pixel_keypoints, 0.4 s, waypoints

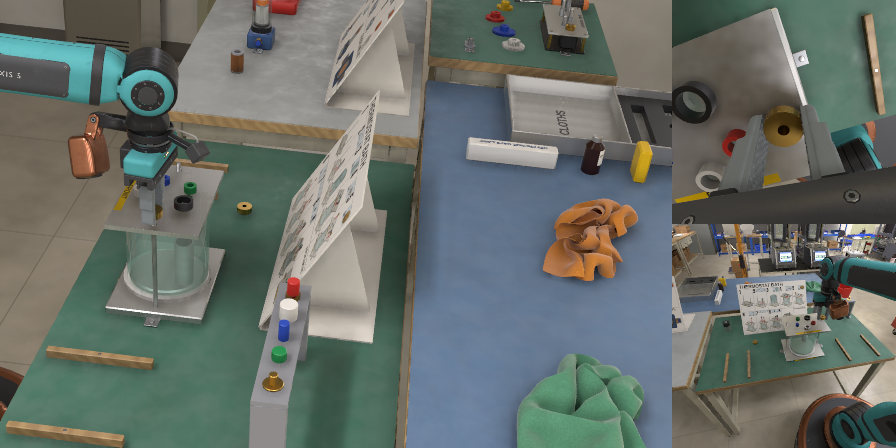R -290 -21 1610, -7 83 55, -21 52 -83, 28. Camera 1841, 7 -84 -54

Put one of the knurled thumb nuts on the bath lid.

R315388504321477501313495506
